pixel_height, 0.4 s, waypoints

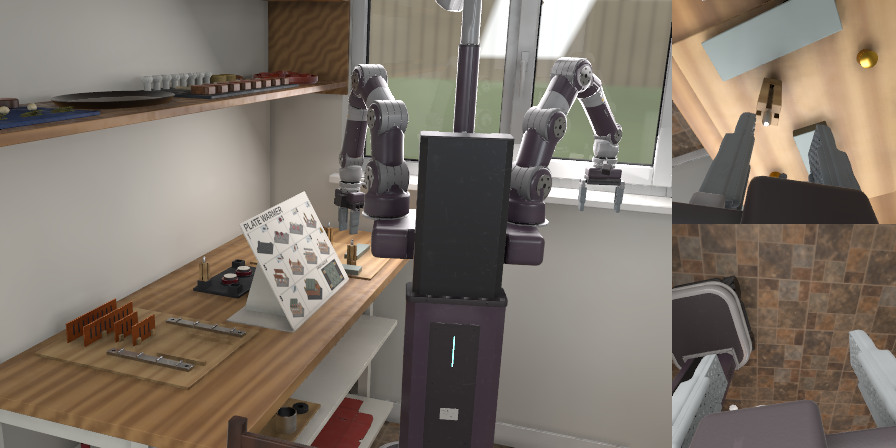R 808 482 2064, 0 100 0, 100 0 -10, 94. L 51 585 2138, -1 100 0, -62 -1 78, 42. Base. Camera 717, 1 26 97, 100 -2 0

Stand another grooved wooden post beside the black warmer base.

R598206235500500500500 L352231123500502499500 B500500500
